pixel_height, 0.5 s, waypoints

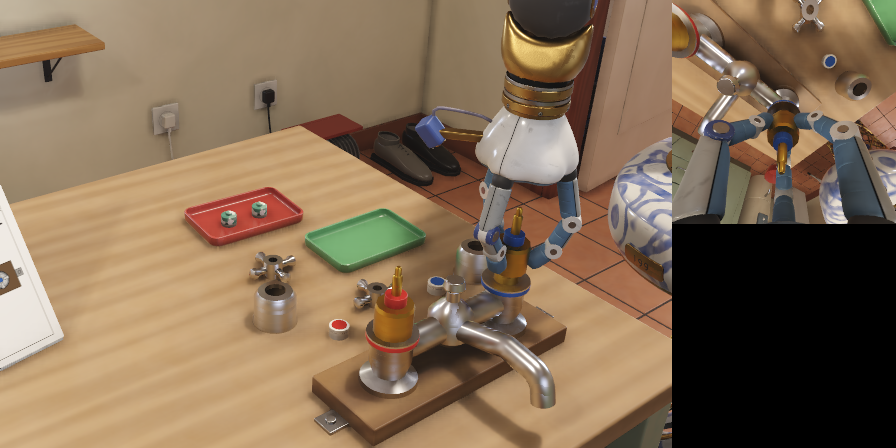R 190 449 741, 0 100 0, 65 1 76, 28, tips 0 -22 146, 18 11 146, -20 11 147. Camera 556, 2 50 87, 100 -4 0

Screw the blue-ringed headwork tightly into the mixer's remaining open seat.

R509255100500500500486t500521490i476486485m526483484
